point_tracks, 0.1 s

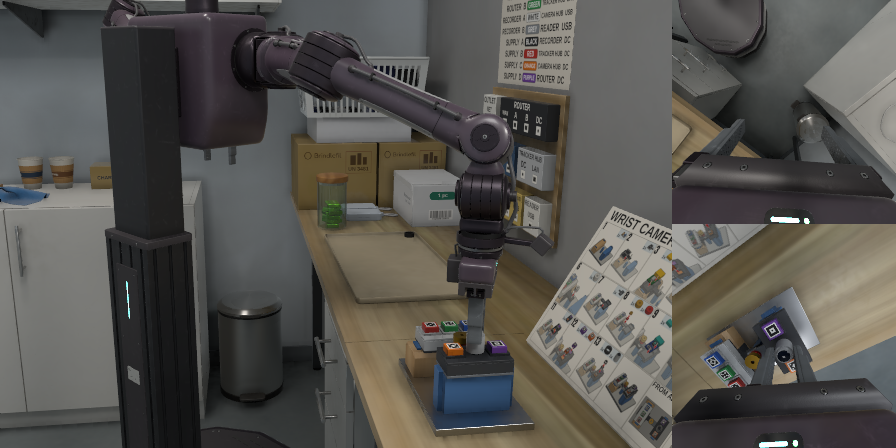R 209 160 1015, 0 97 25, -29 23 -93, 26. L -357 -201 2080, -1 97 24, -74 -17 66, 110. Base. Camera 1284, 0 -97 -24
0: (478.9, 252.9, 0.985)
1: (476.2, 324.1, 1.036)
2: (473.2, 335.8, 0.993)
10: (217.2, 118.0, 2.052)
11: (205.7, 155.3, 2.123)
12: (232.1, 159.6, 2.038)
base: (0.000, 0.000, 0.000)

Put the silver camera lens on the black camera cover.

0: (478.7, 253.9, 0.986)
1: (481.9, 326.8, 1.030)
2: (466.9, 334.9, 1.000)
10: (217.2, 118.1, 2.052)
11: (205.7, 155.4, 2.123)
12: (232.1, 159.8, 2.038)
